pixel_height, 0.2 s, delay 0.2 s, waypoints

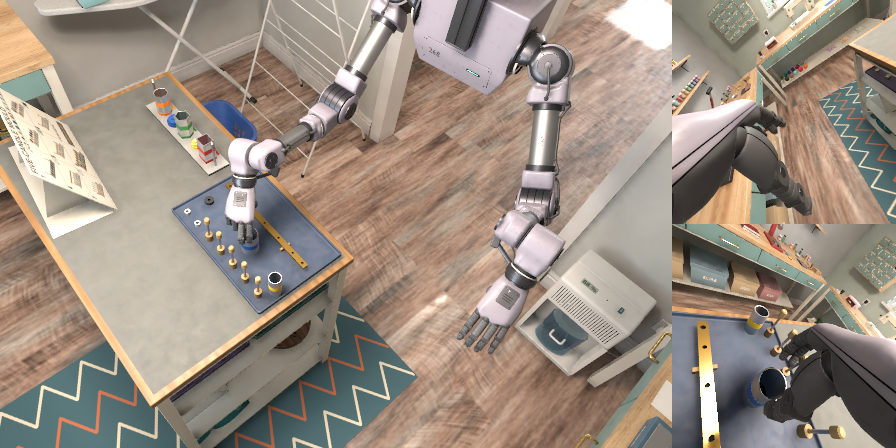R -140 1183 792, 0 100 0, -6 0 -100, 62, tips 15 8 124, 24 86 125, 5 85 125, -11 41 66, -27 38 59. L 407 1000 457, 0 100 0, 63 0 78, 96, tips 15 12 123, 26 -105 124, 5 -106 125, -16 -106 122, -40 -102 103. Base. Camera 1292, 7 82 57, 100 -9 0

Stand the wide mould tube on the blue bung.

R248231089500500500500t500500500i500500500m500500500r500500500l500500500 L477319293 B500500500
